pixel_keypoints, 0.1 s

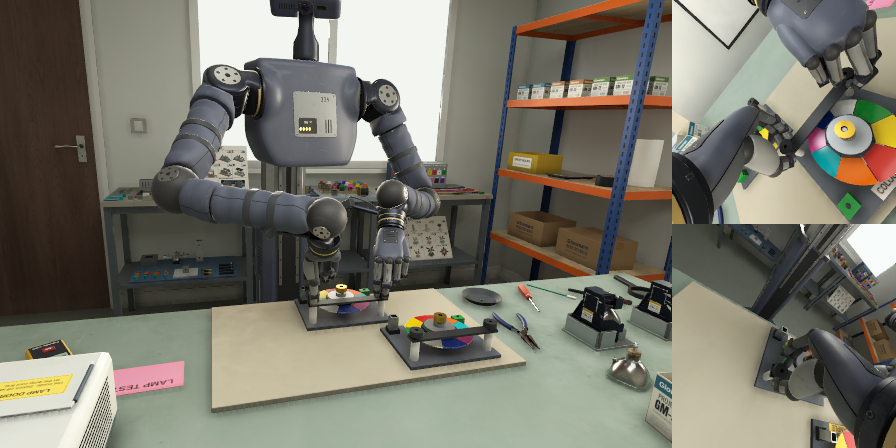R -48 153 888, -3 97 25, -10 -25 96, 22, tips 15 28 125, 24 65 126, 6 65 125, -10 40 66, -21 39 59. L 100 145 931, -4 97 24, 8 -24 97, 21, tips 15 -28 124, 24 -64 125, 7 -66 126, -9 -40 66, -22 -39 59. Base. Camera 444, 3 -97 -24

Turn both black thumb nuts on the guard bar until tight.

R477524501477610503476600497t500500500i500494500m500495500r499500499l500500500 L546518500544591496544601503t500497500i500502500m499501500r500500500l500500500 B500500500
